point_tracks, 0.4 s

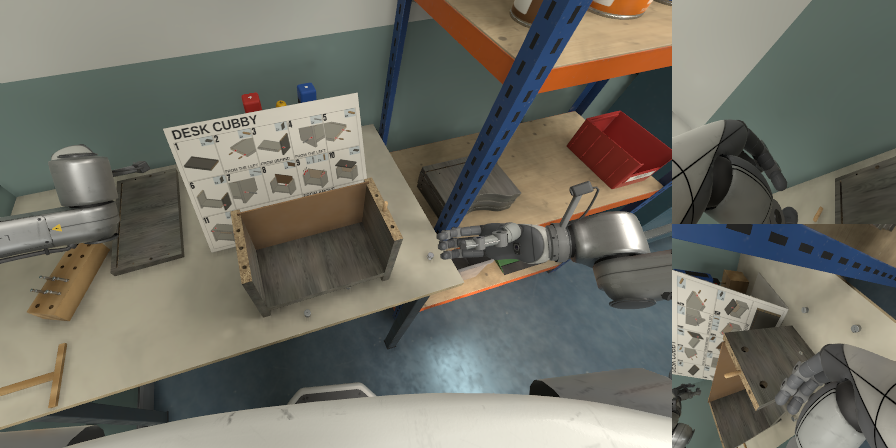R 211 31 547, -96 11 -24, -24 0 97, 46, tips 14 20 134, 25 82 135, 6 82 135, -12 83 131. L -529 -93 690, -34 36 87, 63 77 -7, 9, tips 17 -33 123, 18 -69 124, 7 -47 80, -11 -44 71. Base. Head -5 56. Camera 1481, 0 -56 -83
0: (510.7, 232.6, 0.576)
1: (466.5, 242.0, 0.515)
2: (443.5, 239.8, 0.579)
3: (0.014, 0.020, 0.134)
4: (0.025, 0.082, 0.135)
5: (0.006, 0.082, 0.135)
6: (-0.012, 0.083, 0.131)
10: (76.5, 151.3, 0.586)
11: (101.1, 186.3, 0.689)
12: (93.7, 176.5, 0.691)
13: (0.017, -0.033, 0.123)
14: (0.018, -0.069, 0.124)
15: (0.007, -0.047, 0.080)
16: (-0.011, -0.044, 0.071)
base: (0.000, 0.000, 0.000)
head: (-0.089, 0.976)

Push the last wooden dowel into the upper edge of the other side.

0: (510.7, 232.6, 0.576)
1: (466.6, 242.0, 0.515)
2: (443.5, 239.8, 0.579)
3: (0.014, 0.019, 0.134)
10: (65.7, 155.6, 0.642)
11: (97.2, 191.7, 0.743)
12: (88.1, 185.2, 0.746)
14: (0.018, -0.068, 0.123)
